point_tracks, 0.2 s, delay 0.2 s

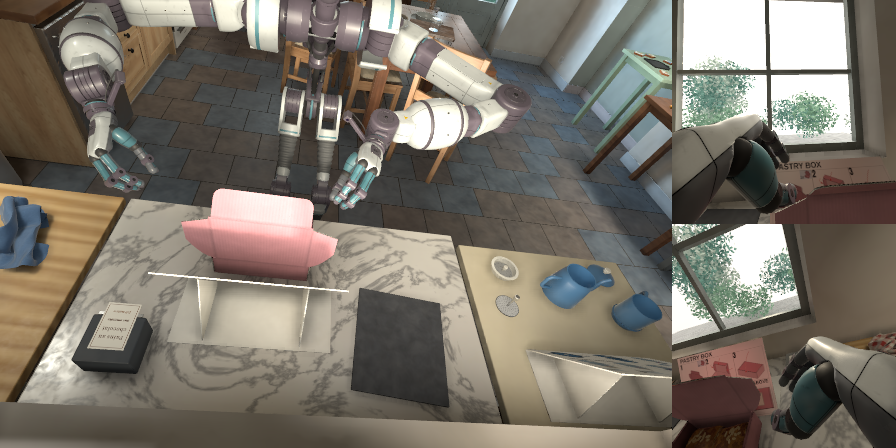R -486 -124 861, 59 65 47, -25 71 -66, 40, tips 22 28 153, 30 87 155, 6 88 154. L 7 -69 842, -61 79 5, -28 -27 92, 35, tips 22 -30 153, 29 -86 155, 6 -86 154. Base. Camera 917, 17 -64 -75
0: (98.0, 137.0, 0.804)
1: (149.1, 166.6, 0.880)
2: (134.4, 181.1, 0.841)
3: (0.022, 0.028, 0.153)
4: (0.030, 0.087, 0.155)
5: (0.006, 0.088, 0.154)
10: (368.0, 156.4, 0.837)
11: (334.7, 193.0, 0.868)
12: (341.2, 197.5, 0.817)
13: (0.022, -0.030, 0.153)
14: (0.029, -0.086, 0.155)
15: (0.006, -0.086, 0.154)
base: (0.000, 0.000, 0.000)

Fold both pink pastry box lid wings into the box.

0: (108.7, 148.7, 0.803)
1: (158.2, 178.8, 0.871)
2: (145.0, 191.5, 0.837)
3: (0.021, 0.032, 0.153)
4: (0.030, 0.084, 0.154)
5: (0.006, 0.086, 0.154)
10: (391.7, 174.2, 0.838)
11: (351.8, 203.0, 0.872)
12: (360.8, 213.2, 0.828)
